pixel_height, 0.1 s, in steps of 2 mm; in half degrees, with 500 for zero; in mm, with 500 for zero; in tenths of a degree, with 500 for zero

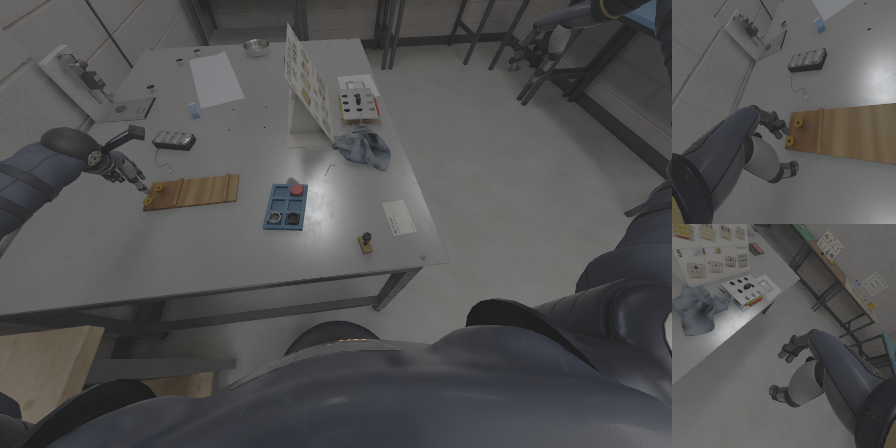R 448 267 583, 0 100 0, -27 0 96, 45, tips 15 17 125, 23 76 125, 7 77 125, -10 40 66, -22 39 60. L -545 479 420, 1 100 0, 67 -1 -75, 45, tips 15 -17 124, 23 -76 125, 6 -77 126, -10 -40 66, -22 -39 59. Base. Camera 1357, 0 86 51, 100 0 0

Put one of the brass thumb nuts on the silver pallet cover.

R524070544500500500499t501500500r500500500l500500500 L134185426500496501499t500501500r500500499l501500499 B500500500
